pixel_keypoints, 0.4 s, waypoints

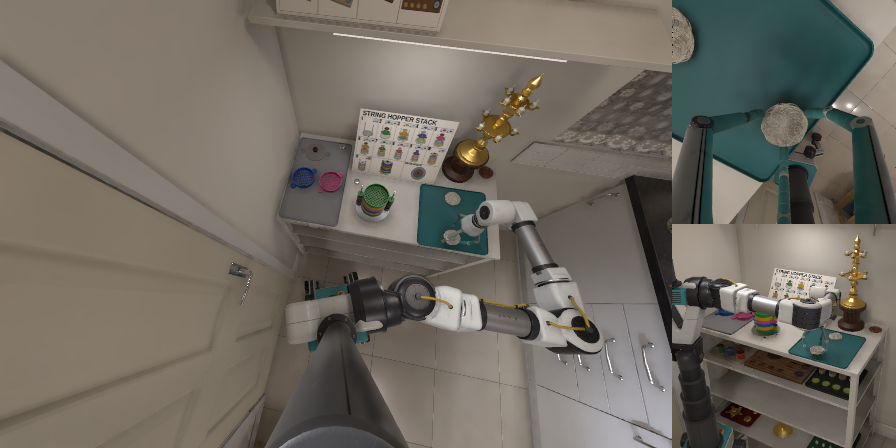R 525 57 1009, 1 33 94, -10 94 -33, 69, tips 0 -40 199, 36 21 199, -36 21 199. Base. Camera 1014, -1 -33 -94

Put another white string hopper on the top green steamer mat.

R612467388595474400601499403t500505499i492495499m508495499 B500500500
